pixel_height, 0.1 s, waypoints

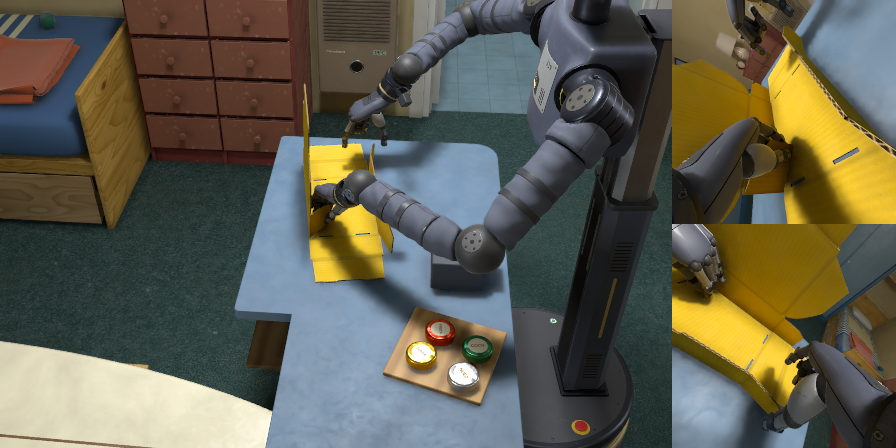R 52 1161 1744, -1 100 0, -100 -1 -7, 58, tips 15 -3 125, 15 96 125, 6 43 74, -10 41 66, -22 39 59. L -42 1214 1490, -36 93 0, 20 7 -98, 0, tips 18 -57 121, 20 -74 125, 3 -57 128, -11 -52 120, -21 -86 110. Base. Camera 1236, -1 63 77, 100 2 0

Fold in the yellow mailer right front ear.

R356156028501497500499t500500500i500500500m500500500r500500499l500500499 L327228001499499494500t504467476i501512497m503524489r500502499l494498500 B500500500
